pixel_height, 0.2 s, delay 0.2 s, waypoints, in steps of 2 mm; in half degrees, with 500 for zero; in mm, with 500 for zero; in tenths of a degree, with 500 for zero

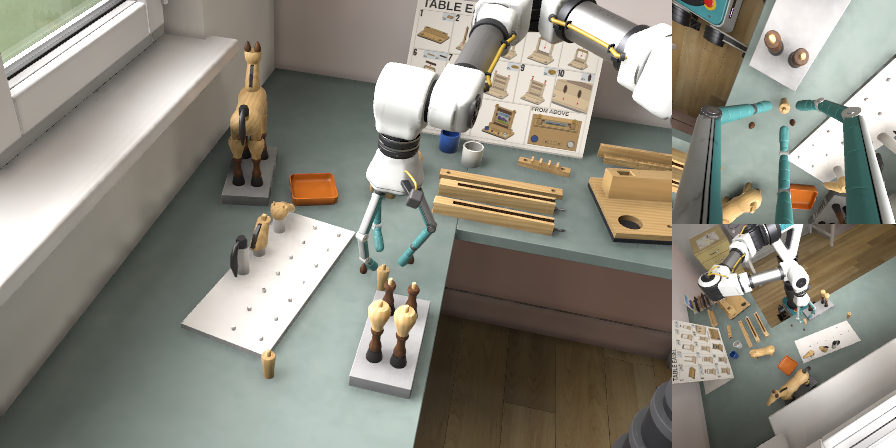R 114 726 885, 0 100 0, -97 0 25, 42, tips 0 -27 199, 24 13 199, -24 14 200. Base. Camera 1535, 3 60 80, 100 -5 0

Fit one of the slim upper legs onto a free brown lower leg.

R382267392500499500493t500501500i499500500m502499500 B500500500
